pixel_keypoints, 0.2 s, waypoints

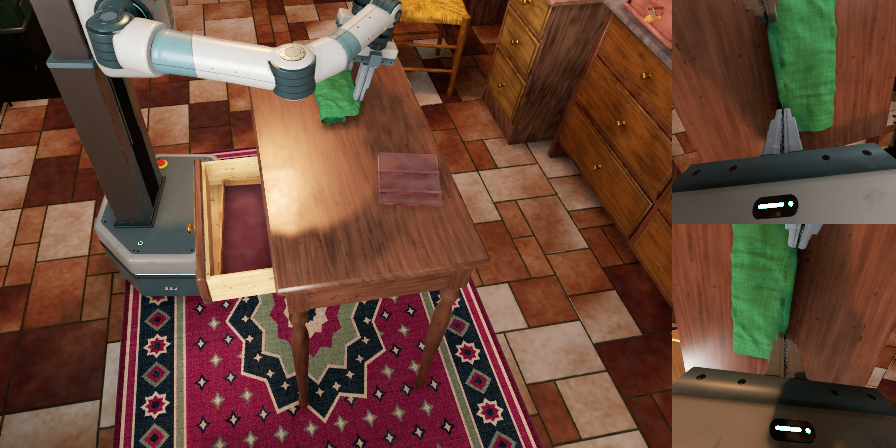R 65 -371 1549, -23 65 73, 96 2 28, 2. L 36 -486 1646, -23 65 72, -96 -2 -29, 2. Base. Camera 1122, 2 -64 -76

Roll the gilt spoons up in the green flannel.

R532265515519318515523319513 L520221513508273514512274512 B500500500
